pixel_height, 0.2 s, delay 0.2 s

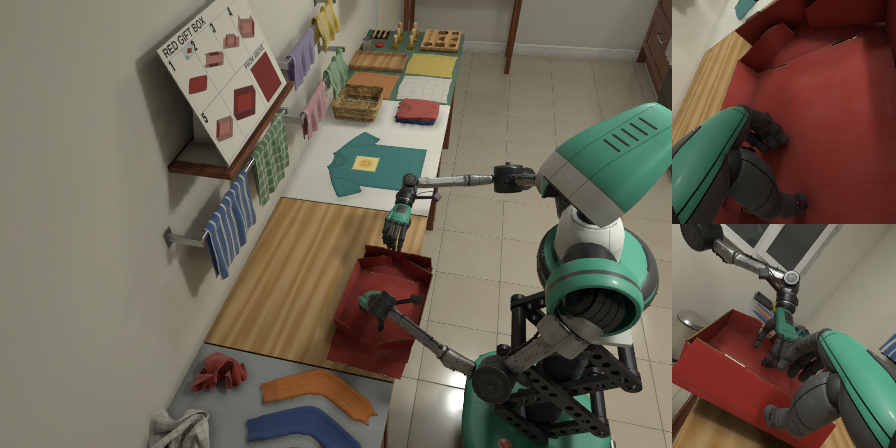R 140 1203 1171, -18 83 -52, -27 -55 -79, 43, tips 15 18 124, 21 76 125, 4 76 125, -12 77 122, -28 78 109. L 55 1286 950, -1 100 1, 19 1 -98, 61, tips 14 -6 124, 20 -81 125, 4 -84 125, -12 -85 122, -27 -84 111. Base. Camera 1303, -4 68 73, 100 6 0

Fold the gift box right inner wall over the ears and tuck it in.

R398244091489500503501t500500500i500500500m500500500r500500500l500500500 L377319001499500499498t501495501i501496501m500500500r500500500l500497499 B500500500
